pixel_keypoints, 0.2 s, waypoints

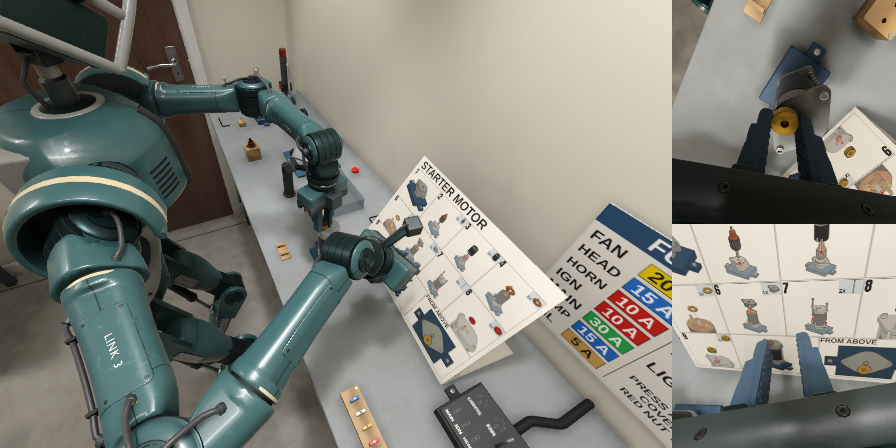R 143 74 600, 61 14 78, 58 60 -55, 24. L -31 -2 726, -3 70 71, 70 -49 51, 23. Base. Camera 673, 3 -70 -71

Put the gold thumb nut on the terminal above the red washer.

R540549500 L486438500495489505478506495 B500500500
